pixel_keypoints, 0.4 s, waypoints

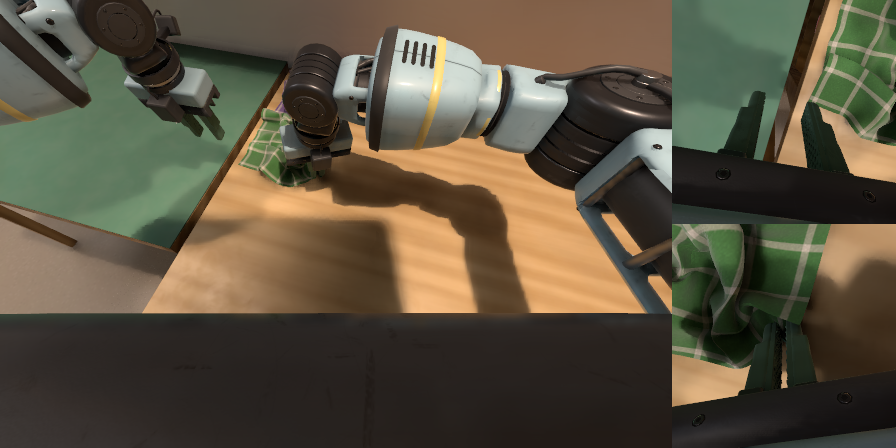R -39 -111 520, -6 29 95, 97 -21 13, 6. L -242 -176 480, 4 29 96, 98 19 -10, 33. Base. Head 0 62. Camera 1221, 0 -47 -88

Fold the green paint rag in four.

R488348446479412457495408459 L328279501 B500500500
